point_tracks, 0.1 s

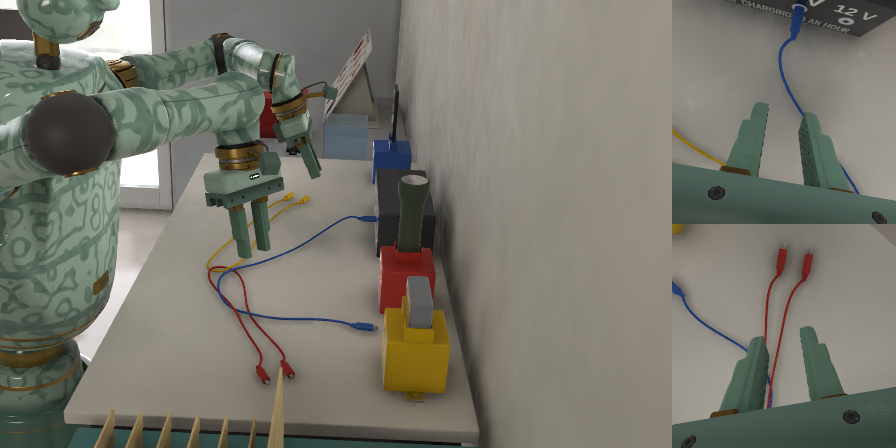R -121 32 1159, 11 96 26, -66 27 -70, 27. L -43 -110 1582, 34 86 37, -1 40 -92, 27. Base. Camera 683, 4 -91 -40
0: (240.9, 165.3, 1.127)
1: (264.3, 240.4, 1.175)
2: (240.8, 249.7, 1.142)
10: (291.9, 113.4, 1.538)
11: (313.2, 172.0, 1.561)
12: (314.1, 164.3, 1.603)
base: (0.000, 0.000, 0.000)

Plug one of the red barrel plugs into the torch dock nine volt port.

0: (243.8, 209.0, 1.131)
1: (269.0, 284.5, 1.169)
2: (242.6, 293.2, 1.140)
10: (287.0, 111.3, 1.536)
11: (308.0, 170.1, 1.559)
12: (309.0, 162.4, 1.602)
